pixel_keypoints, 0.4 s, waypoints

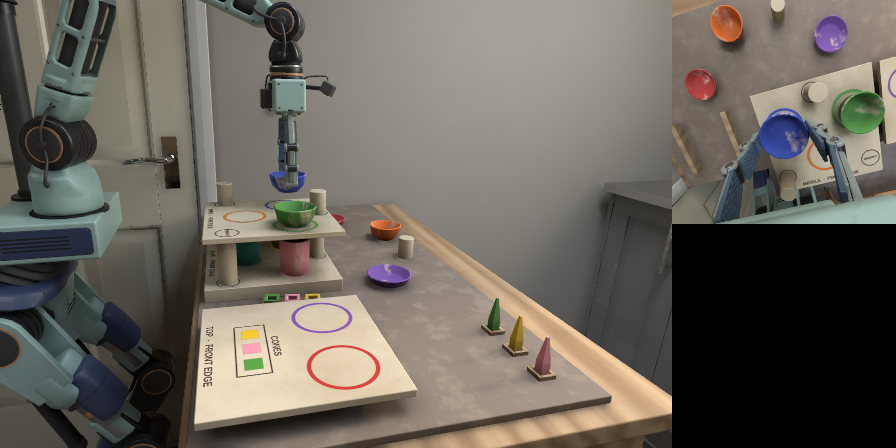R -98 -104 903, -2 95 30, 25 29 -92, 74. Base. Camera 366, 2 -95 -30

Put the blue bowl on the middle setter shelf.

R447348506445431502452443509 B501500500
